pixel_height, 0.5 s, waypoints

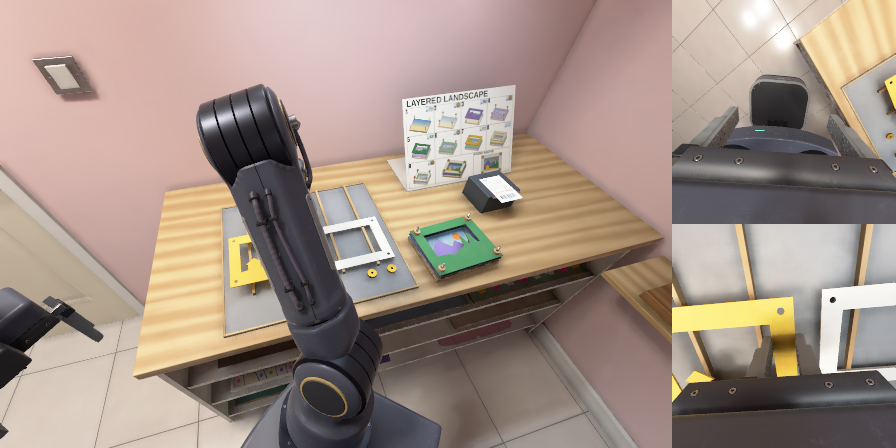R -106 629 518, 0 100 1, 96 0 27, 27. L -361 400 105, 0 100 0, 43 0 90, 110. Base. Head -64 48. Camera 691, 0 74 67, 100 0 0

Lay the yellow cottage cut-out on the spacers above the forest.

R329227102499500500473 L045376292500500500500 B501500500 E501500
